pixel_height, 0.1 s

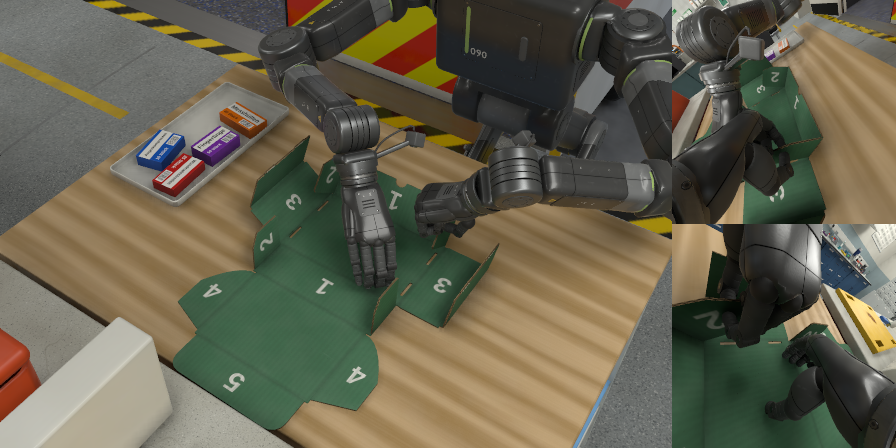R 62 936 855, 0 100 0, 26 0 -97, 73, tips 15 3 124, 21 91 125, 4 90 124, -12 92 122, -27 92 108. L 168 896 881, 5 99 11, 88 1 -48, 0, tips 18 -37 105, 19 -52 107, 7 -44 65, -10 -40 60, -21 -40 54. Base. Camera 953, 0 71 71, 100 0 0

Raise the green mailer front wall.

R374265000505500501501t500500501i500499501m500504502r500500500l500500500 L431253028505504496500t503482490i505518487m500499498r500499497l500499498 B500500500
